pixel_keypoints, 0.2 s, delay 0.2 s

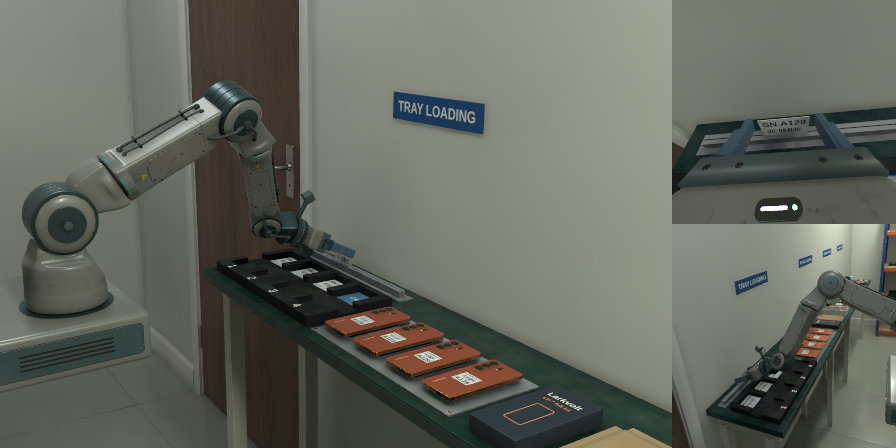R 8 59 1985, 76 31 57, 52 22 -82, 88. Base. Camera 618, 0 -97 -25

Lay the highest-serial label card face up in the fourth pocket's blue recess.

R465513502494529498514542505 B500500500
